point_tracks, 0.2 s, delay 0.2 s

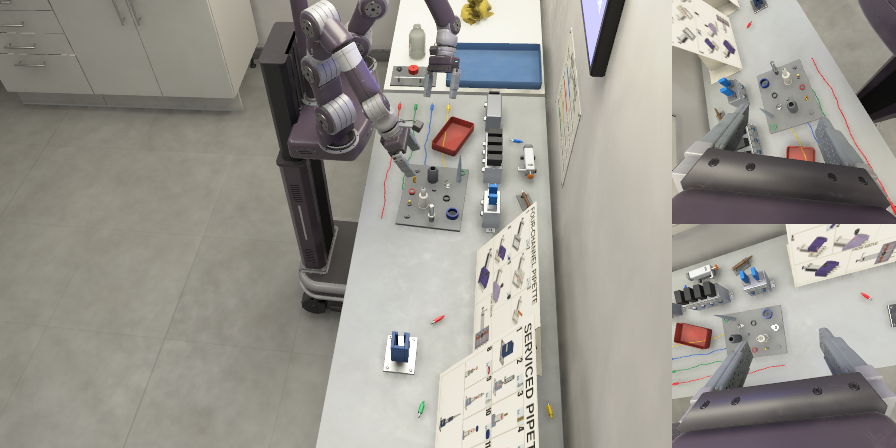R 225 -190 1883, 52 58 63, -20 80 -57, 94. L 348 -435 2142, -11 98 16, -71 -18 68, 94. Base. Camera 1707, -10 -64 -76
0: (392.4, 131.4, 1.808)
1: (413.8, 144.6, 1.915)
2: (408.7, 173.2, 1.850)
10: (443.6, 56.6, 2.123)
11: (425.2, 92.5, 2.181)
12: (453.0, 94.1, 2.103)
base: (0.000, 0.000, 0.000)

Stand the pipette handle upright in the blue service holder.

0: (392.6, 130.7, 1.809)
1: (414.0, 144.0, 1.916)
2: (408.9, 172.5, 1.851)
10: (443.7, 56.4, 2.125)
11: (425.3, 92.3, 2.182)
12: (453.1, 93.8, 2.104)
base: (0.015, 0.036, -0.163)
